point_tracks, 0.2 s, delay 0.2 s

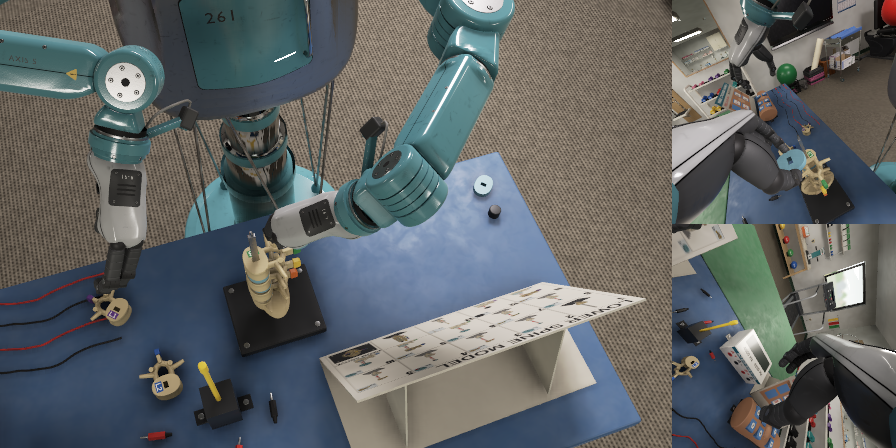R -279 35 857, -50 52 69, 25 85 -46, 63, tips 15 8 124, 24 86 125, 6 86 125. L -52 9 937, -13 17 98, 94 -30 18, 17, tips 15 -25 124, 15 -70 125, 7 -44 65. Base. Camera 1151, 1 -48 -87
0: (134.2, 197.5, 0.774)
1: (100.9, 222.7, 0.876)
2: (107.9, 282.3, 0.838)
3: (0.015, 0.008, 0.124)
4: (0.024, 0.086, 0.125)
5: (0.006, 0.086, 0.125)
10: (303.6, 213.0, 0.820)
11: (308.7, 225.6, 0.940)
12: (282.0, 234.1, 0.933)
13: (0.015, -0.025, 0.124)
14: (0.015, -0.070, 0.125)
15: (0.007, -0.044, 0.065)
base: (0.000, 0.000, 0.000)

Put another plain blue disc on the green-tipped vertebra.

0: (134.1, 197.6, 0.774)
1: (100.9, 222.5, 0.876)
2: (107.9, 282.5, 0.838)
3: (0.015, 0.007, 0.124)
10: (242.0, 219.5, 0.815)
11: (250.7, 233.4, 0.934)
12: (233.9, 238.1, 0.930)
13: (0.015, -0.030, 0.124)
14: (0.015, -0.064, 0.124)
